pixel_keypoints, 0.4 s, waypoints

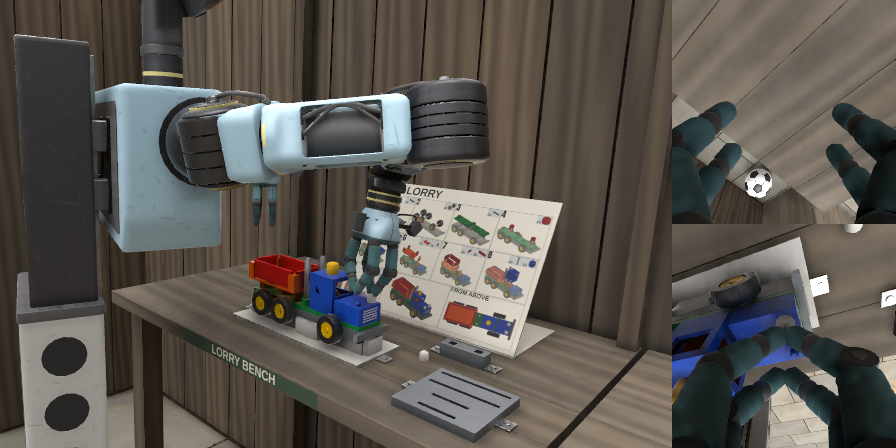R 50 106 931, -21 97 7, 51 17 -84, 0, tips 18 -5 131, 19 8 131, -19 7 131, -19 -6 131. L -175 -17 1337, -4 98 17, 9 18 -98, 70, tips 18 43 131, 19 -43 131, -19 -43 131, -19 43 131. Base. Camera 389, 4 -98 -18

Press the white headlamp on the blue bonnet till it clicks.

R543500501524598500530603501t500507497i500489495m500493497r500508497 L429416500428493497429484503t500500500i500499500m500499500r500501500 B500500500
